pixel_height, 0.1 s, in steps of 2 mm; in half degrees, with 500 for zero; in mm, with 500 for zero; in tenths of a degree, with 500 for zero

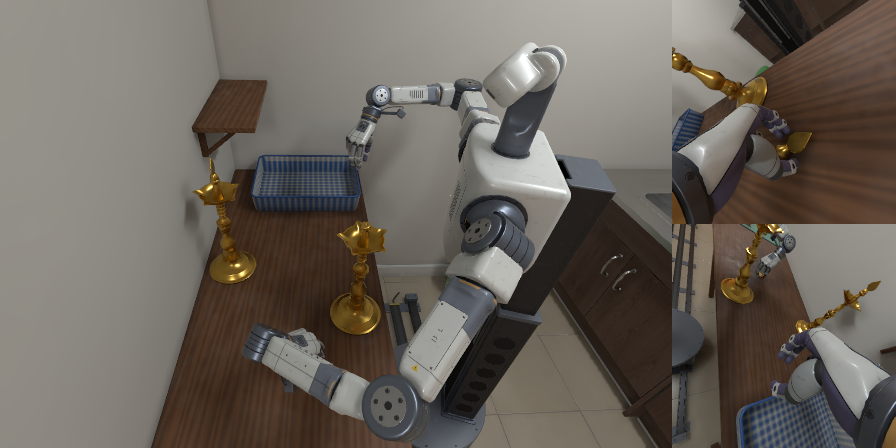R 113 639 1108, 0 100 0, -56 0 -83, 36, tips 15 21 124, 23 72 125, 7 72 125, -10 40 66, -22 39 59. L -48 902 489, -6 99 10, -86 0 -51, 42, tips 15 -18 125, 23 -75 126, 6 -75 126, -10 -40 66, -22 -40 59. Base. Camera 1721, 2 64 76, 100 -4 0

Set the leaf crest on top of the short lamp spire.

R360160541500500500499t500500500m500500499r500500500l501500499 L304363407500500500501t500500500i501500500r500500500l500500500 B500500500
